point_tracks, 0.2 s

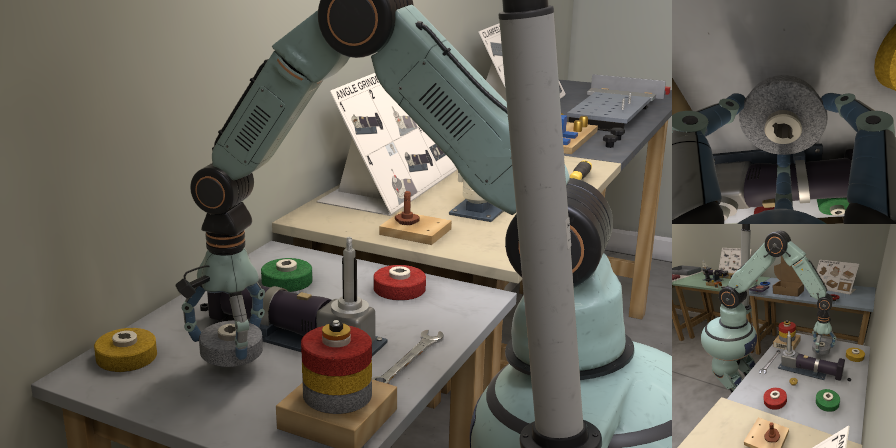R -167 176 1441, 1 93 36, -39 -33 86, 93, tips 0 -55 147, 47 26 147, -46 26 147. Base. Camera 747, -2 -93 -36
0: (226.0, 264.5, 1.397)
1: (240.3, 349.6, 1.393)
2: (220.0, 318.5, 1.489)
3: (0.000, -0.055, 0.147)
4: (0.047, 0.026, 0.147)
5: (-0.046, 0.026, 0.147)
base: (0.000, 0.000, 0.000)

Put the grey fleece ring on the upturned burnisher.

0: (237.1, 235.2, 1.395)
1: (252.2, 317.9, 1.398)
2: (229.5, 293.5, 1.479)
3: (0.000, -0.032, 0.144)
4: (0.017, 0.010, 0.141)
5: (-0.016, 0.009, 0.140)
